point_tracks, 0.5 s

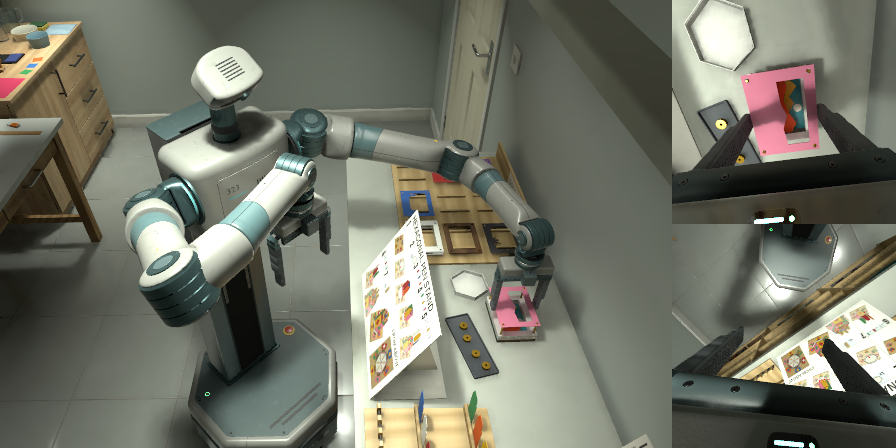R -76 91 1237, 2 74 67, 71 -48 52, 128. L 487 219 1463, 3 74 67, 100 -3 -1, 104. Base. Camera 1227, -3 -75 -67
0: (298.7, 223.9, 1.157)
1: (277.8, 279.9, 1.199)
2: (325.1, 246.4, 1.276)
10: (522.5, 273.1, 1.383)
11: (536.3, 302.4, 1.463)
12: (490.7, 303.9, 1.464)
base: (0.000, 0.000, 0.000)

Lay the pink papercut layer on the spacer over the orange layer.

0: (298.6, 223.9, 1.157)
1: (277.7, 279.9, 1.199)
2: (325.1, 246.3, 1.276)
10: (521.5, 276.9, 1.393)
11: (534.6, 305.8, 1.473)
12: (490.7, 307.2, 1.474)
